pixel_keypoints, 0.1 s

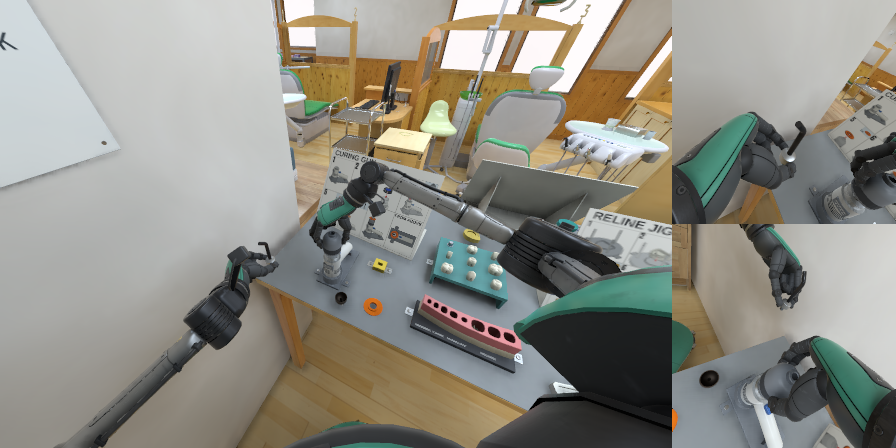R -11 49 621, 0 76 65, -99 8 -9, 45, tips 15 16 124, 23 76 125, 6 77 125, -10 43 56, -22 42 50. L -165 93 554, 50 1 87, 79 41 -46, 9, tips 15 -31 124, 15 -65 125, 7 -45 65, -10 -42 58, -22 -41 53. Base. Head -20 40. Camera 612, 0 -76 -65

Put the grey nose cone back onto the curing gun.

R494476508504526506486528508t501518497i499492499m500491498r500500500l500500500 L388567500436558504430551496t500494499i501506499m500500500r500500500l500500500 B500500500
